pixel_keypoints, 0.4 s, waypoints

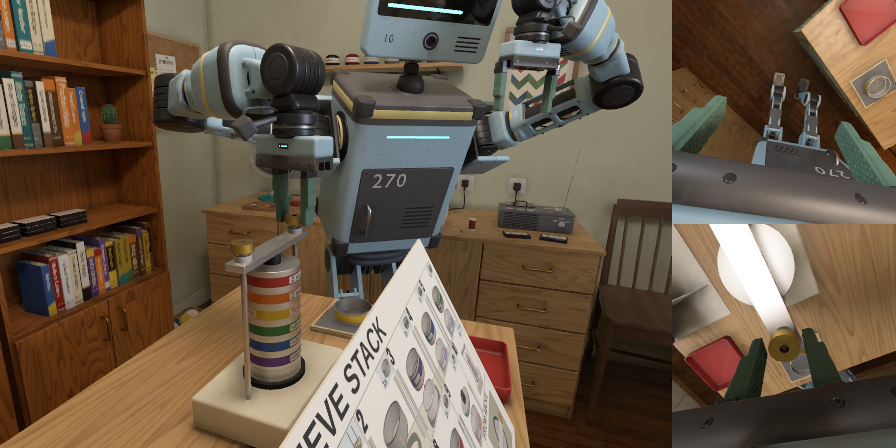R -64 -13 626, -2 97 25, -84 -15 52, 37. L 389 -246 846, -2 97 25, -95 6 -29, 110. Base. Camera 421, 2 -97 -25

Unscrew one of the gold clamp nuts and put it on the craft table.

R457368500459493479458480519 L692231500
